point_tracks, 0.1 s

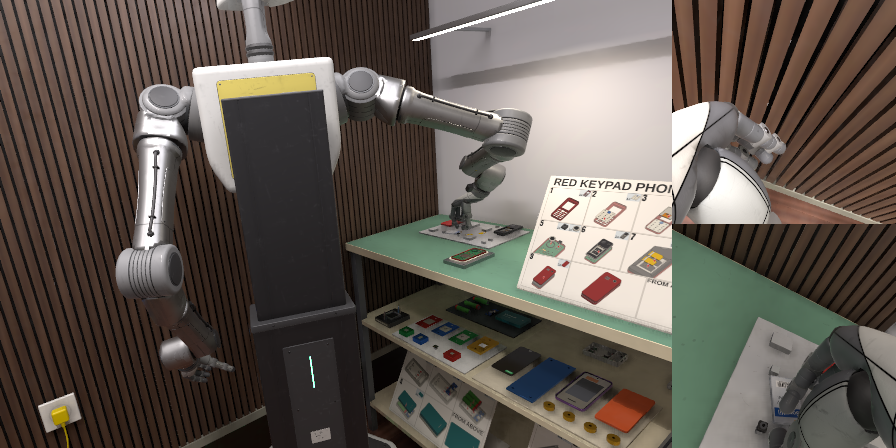R 451 16 1507, -1 98 20, -42 -18 89, 6, tips 17 35 122, 19 67 124, 7 47 80, -11 43 72. L -357 439 1263, 64 45 63, 77 -31 -56, 104, tips 9 10 133, 25 -112 135, 6 -113 135, -11 -113 131. Base. Camera 1319, -11 -96 -25
0: (462.0, 194.4, 1.483)
1: (462.1, 228.0, 1.495)
2: (457.2, 226.7, 1.518)
3: (0.017, 0.035, 0.122)
4: (0.019, 0.067, 0.124)
5: (0.007, 0.047, 0.080)
6: (-0.011, 0.043, 0.072)
10: (183.2, 358.1, 1.188)
11: (230.2, 365.4, 1.229)
12: (205.3, 370.2, 1.298)
13: (0.009, 0.010, 0.133)
14: (0.025, -0.112, 0.135)
15: (0.006, -0.113, 0.135)
16: (-0.011, -0.113, 0.131)
base: (0.000, 0.000, 0.000)

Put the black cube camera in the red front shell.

0: (461.6, 195.7, 1.481)
1: (461.7, 229.4, 1.493)
2: (456.7, 228.0, 1.516)
3: (0.017, 0.035, 0.123)
4: (0.018, 0.067, 0.124)
5: (0.006, 0.047, 0.081)
10: (183.2, 358.1, 1.188)
11: (230.3, 365.3, 1.229)
12: (205.4, 370.1, 1.298)
